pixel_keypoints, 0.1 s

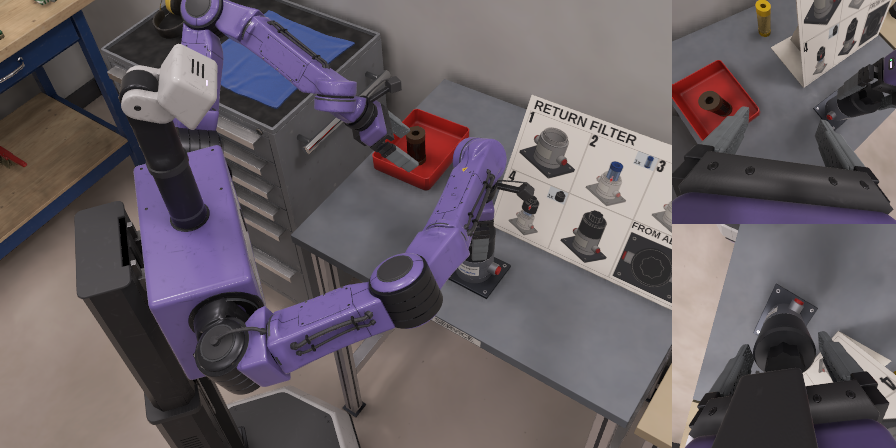R 279 21 1461, 11 65 75, -2 -76 65, 94. L 145 -159 1518, 70 41 58, 10 75 -66, 94. Base. Camera 1269, -11 -65 -75

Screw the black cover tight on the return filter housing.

R635433476641529478631464478 L529342500573414499564356501 B500500500
